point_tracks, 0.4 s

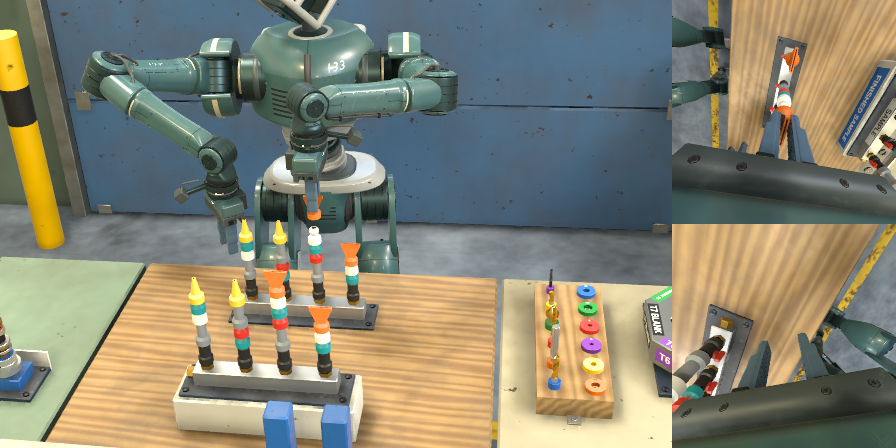R -227 40 2060, 5 86 52, -46 -44 77, 36. L -43 -40 1865, 5 86 51, -16 51 -85, 11. Base. Camera 1179, -6 -86 -51
0: (221.8, 192.5, 1.998)
1: (232.8, 248.2, 2.038)
2: (222.9, 236.0, 2.082)
10: (308.7, 145.7, 1.804)
11: (311.2, 206.2, 1.852)
12: (314.1, 198.3, 1.878)
base: (0.000, 0.000, 0.000)

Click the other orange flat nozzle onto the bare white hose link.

0: (222.0, 192.6, 1.998)
1: (232.9, 248.2, 2.038)
2: (223.1, 236.1, 2.082)
10: (308.2, 147.5, 1.806)
11: (310.5, 207.5, 1.855)
12: (313.3, 200.1, 1.879)
